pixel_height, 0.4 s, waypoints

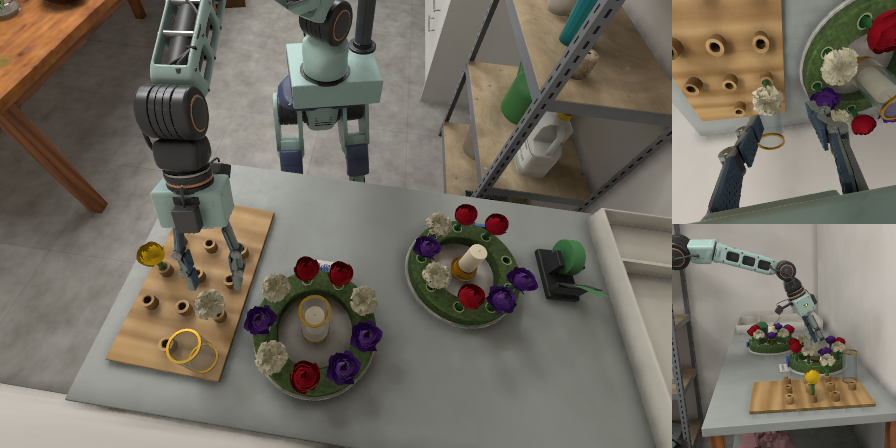R -188 544 224, 2 91 -41, 100 0 4, 63. Base. Camera 716, 4 85 53, 100 -4 0

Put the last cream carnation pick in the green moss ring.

R200283155500500501500 B500500500
